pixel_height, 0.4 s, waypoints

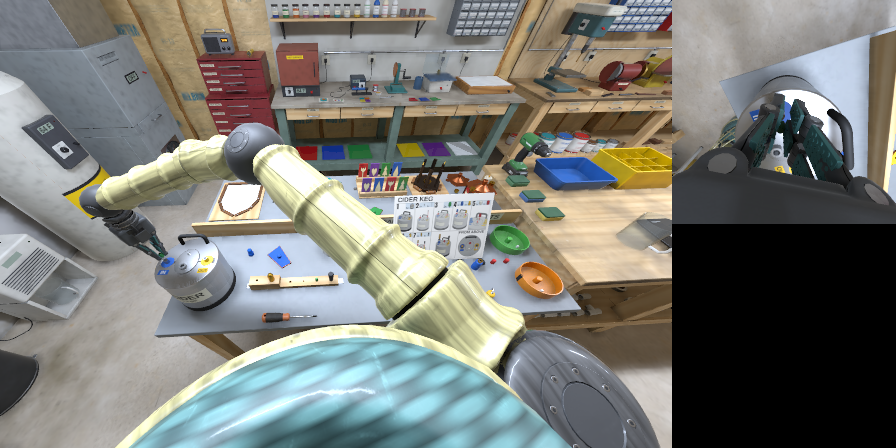R -607 625 437, -1 100 1, 49 0 87, 11. Base. Head -20 48. Camera 871, 0 74 67, 100 0 0

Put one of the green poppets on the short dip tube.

R156252238500500500498 B500500500 E501500
